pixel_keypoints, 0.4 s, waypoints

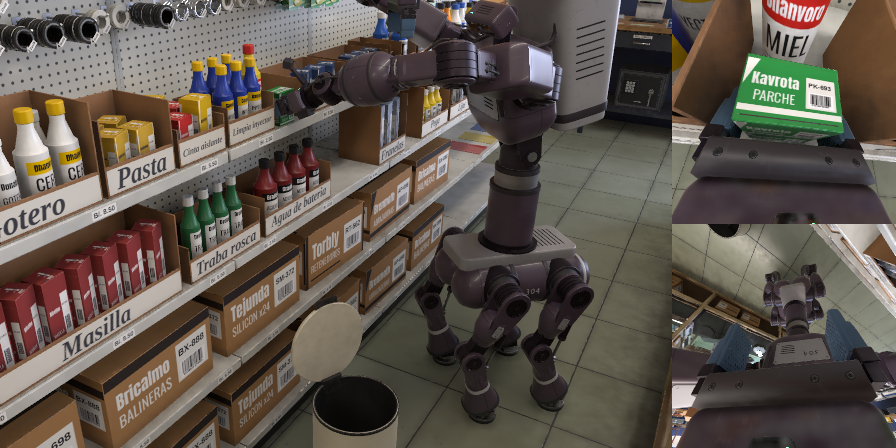R 179 -538 1801, -1 90 43, -24 -42 88, 94. L -153 -316 1767, -78 18 60, 51 -37 78, 82. Camera 1594, 1 -90 -43

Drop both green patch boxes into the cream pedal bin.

R565145500 L477306500452321496435330505
